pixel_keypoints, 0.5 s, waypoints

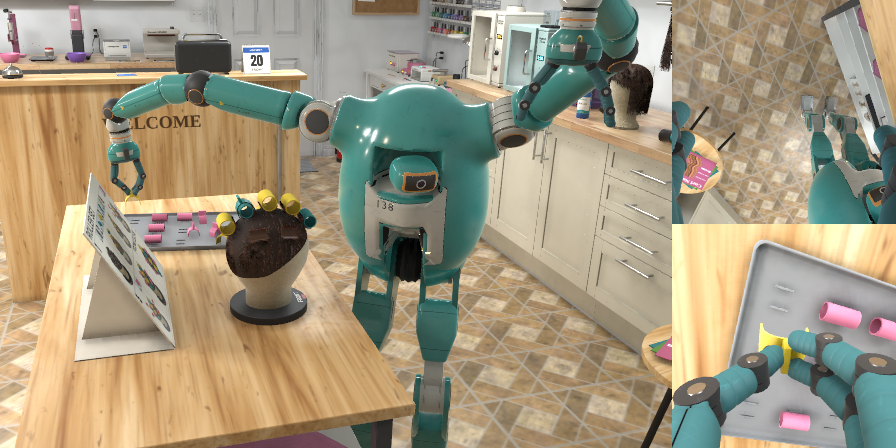R -602 -101 2043, 6 92 38, 88 -23 41, 1, tips 0 -8 145, 12 11 146, -12 9 147. L 403 -192 1224, -2 94 34, -97 -9 21, 126, tips 0 75 145, 12 -74 147, -12 -74 147. Base. Camera 722, 2 -94 -34

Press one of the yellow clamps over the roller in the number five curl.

R274394434297450441301447438t500510496i500492497m500491497 L736232500 B500500500
